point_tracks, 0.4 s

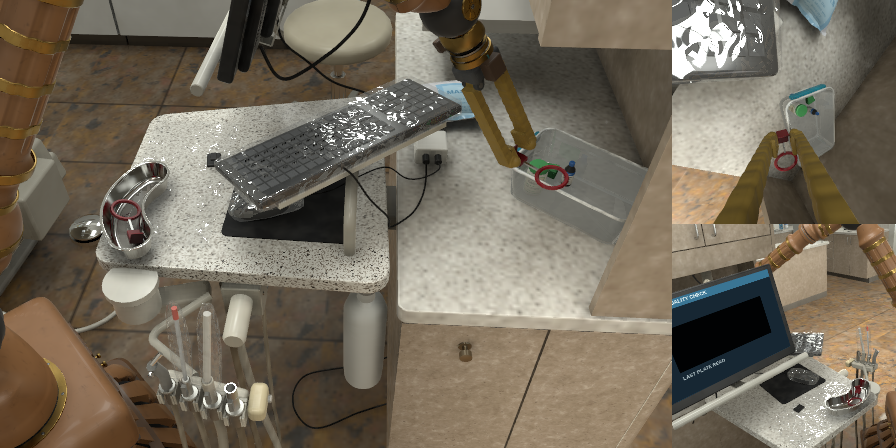R 330 -140 1209, 49 61 62, 67 -72 18, 23. Camera 908, -1 -70 -71
0: (492.7, 99.1, 1.134)
1: (507.5, 155.0, 1.205)
2: (522.2, 138.5, 1.213)

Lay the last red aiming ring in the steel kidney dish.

0: (453.0, 88.4, 1.082)
1: (468.5, 145.7, 1.156)
2: (476.5, 138.6, 1.160)
